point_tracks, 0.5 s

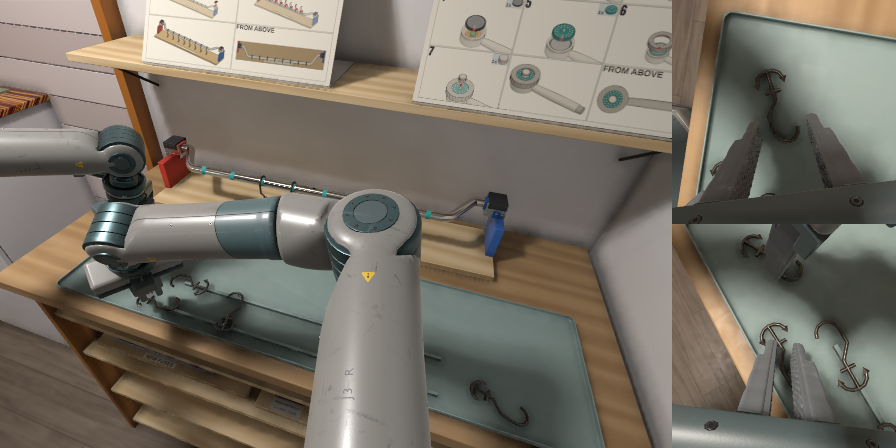R -361 131 696, -29 45 84, 82 -34 46, 16. L -438 69 771, -27 75 60, 0 -63 78, 50. Base. Camera 599, 3 -78 -63
0: (138.1, 269.1, 0.594)
1: (138.9, 294.4, 0.687)
2: (158.8, 286.4, 0.704)
10: (127.2, 212.4, 0.699)
11: (138.5, 244.2, 0.799)
12: (124.2, 267.0, 0.744)
base: (0.000, 0.000, 0.000)

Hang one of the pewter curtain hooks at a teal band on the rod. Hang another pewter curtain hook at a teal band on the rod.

0: (142.8, 278.9, 0.610)
1: (143.0, 302.4, 0.703)
2: (162.3, 294.4, 0.720)
10: (132.0, 224.2, 0.717)
11: (142.0, 253.7, 0.817)
12: (128.4, 276.7, 0.762)
